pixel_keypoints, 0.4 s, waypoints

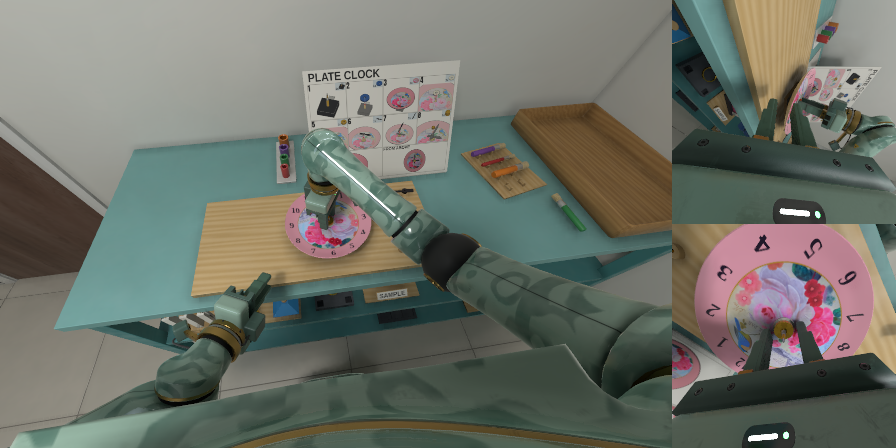R -21 -15 637, 1 56 83, -36 78 -52, 35. L -147 123 524, 25 -46 85, 14 -85 -50, 20. Base. Head -8 56. Camera 581, 0 -56 -83

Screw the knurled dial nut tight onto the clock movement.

R488440501485479499496501502 L392660500 B500500500
